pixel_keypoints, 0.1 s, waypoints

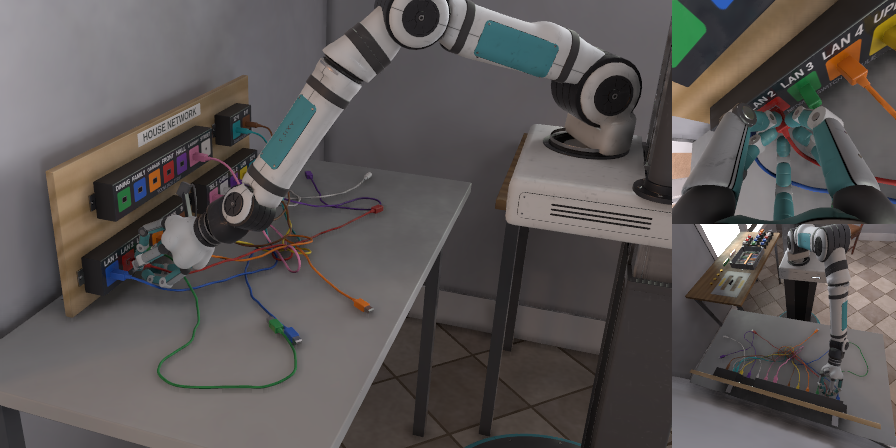R -341 72 1374, -79 39 48, 52 84 18, 21, tips 0 -18 145, 16 -6 146, 12 14 145, -11 14 145, -15 -5 146. Base. Camera 707, 3 -91 -41

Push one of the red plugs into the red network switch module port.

R364533501307542497318574500t500500500i498500500m499500500r500500500l501500500 B501500500
